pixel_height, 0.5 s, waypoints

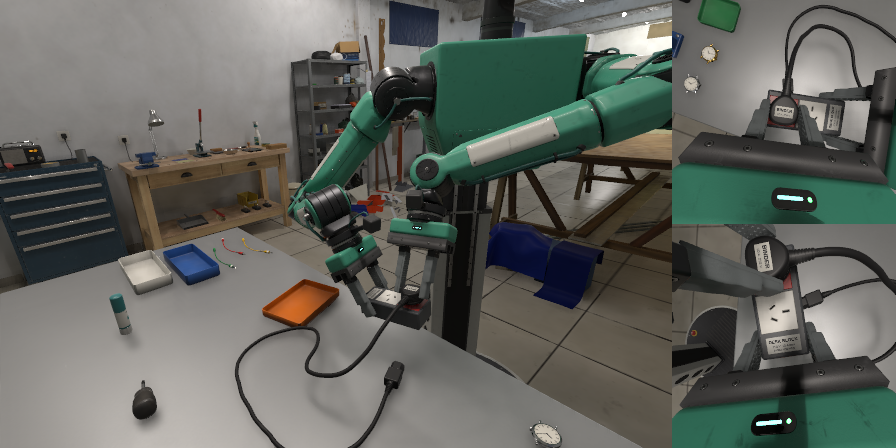R 62 372 572, 42 85 -31, -60 1 -80, 55. L 119 322 532, -25 87 -43, -79 8 61, 37. Camera 481, -2 34 94, 100 5 0

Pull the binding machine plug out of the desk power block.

R376303106502500502490 L411284166499500500463
